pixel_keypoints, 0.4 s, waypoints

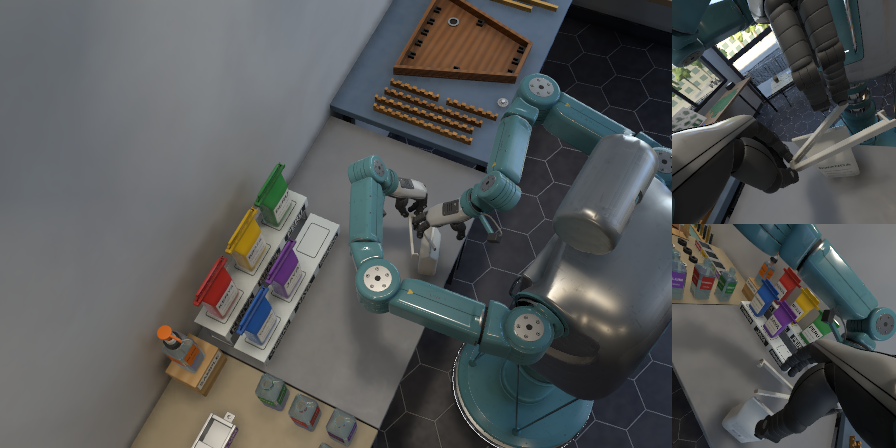R 246 24 1511, 6 45 89, -99 -10 11, 77, tips 15 1 125, 21 92 126, 4 93 125. L 189 -30 1618, 8 54 84, -95 29 -10, 5, tips 14 -35 125, 21 -59 126, 5 -50 123. Base. Camera 1641, -6 -45 -89

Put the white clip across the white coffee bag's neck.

R598484512616524510573514513t500500500i500500500m500500500 L515493480517531483522525485t504485495i499515494m500500500 B500500500
